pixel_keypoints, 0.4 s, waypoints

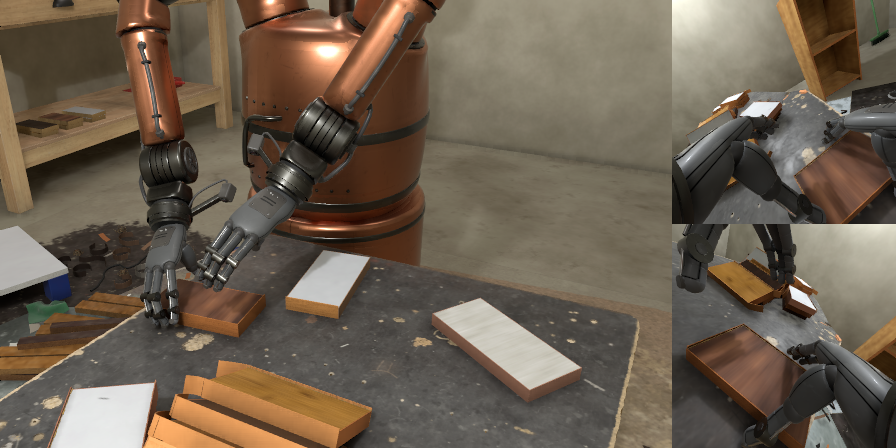R -208 113 900, 34 92 22, -26 31 -91, 81, tips 13 -20 98, 18 97 101, 4 98 100, -10 99 97. L -139 52 827, -39 81 44, 41 -28 87, 81, tips 12 22 97, 18 -101 97, 3 -102 98, -11 -102 95. Camera 490, 0 -91 -42

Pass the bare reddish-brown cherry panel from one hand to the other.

R320503496370595497337641497t500502501i500496501m500498501r500498502 L424444500t499500500i500500500m500500500r500500500
